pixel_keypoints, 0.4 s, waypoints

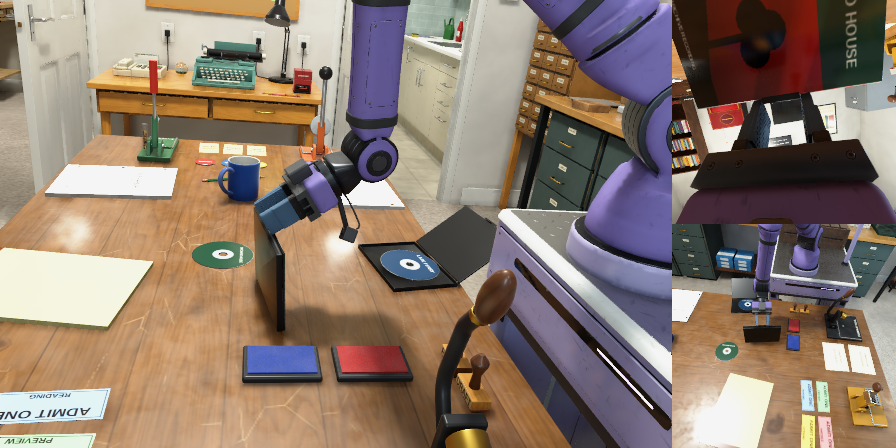R -107 -15 885, -85 52 -5, 30 40 -87, 40. Camera 499, 10 -92 -38

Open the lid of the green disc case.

R498434505430477500436498504
